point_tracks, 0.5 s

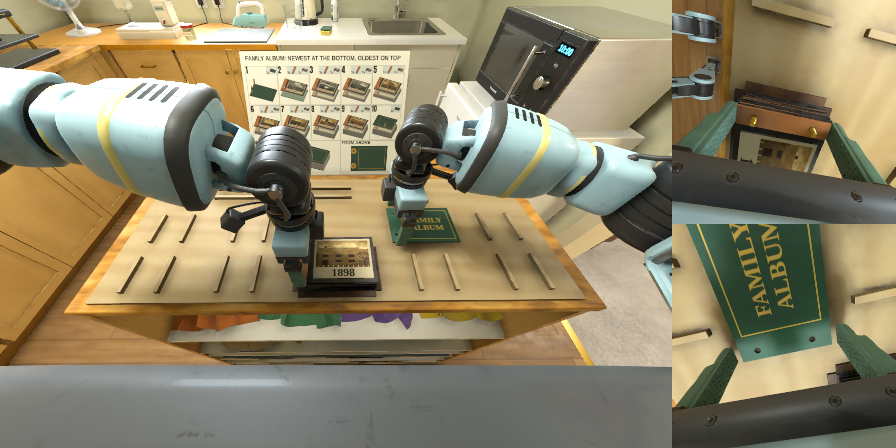R 139 -9 513, 2 63 78, 1 78 -63, 106. L -64 61 429, 0 61 79, 0 -79 61, 96. Base. Head 0 52. Camera 437, 0 -62 -79
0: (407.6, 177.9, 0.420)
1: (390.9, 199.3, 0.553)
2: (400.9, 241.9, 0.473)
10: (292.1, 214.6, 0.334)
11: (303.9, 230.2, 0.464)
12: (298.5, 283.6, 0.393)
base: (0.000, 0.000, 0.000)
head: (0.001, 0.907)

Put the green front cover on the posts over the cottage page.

0: (406.5, 181.4, 0.426)
1: (390.7, 203.4, 0.556)
2: (399.4, 241.8, 0.484)
10: (292.2, 215.1, 0.334)
11: (304.2, 228.3, 0.468)
12: (298.2, 286.9, 0.391)
head: (-0.001, 0.905)
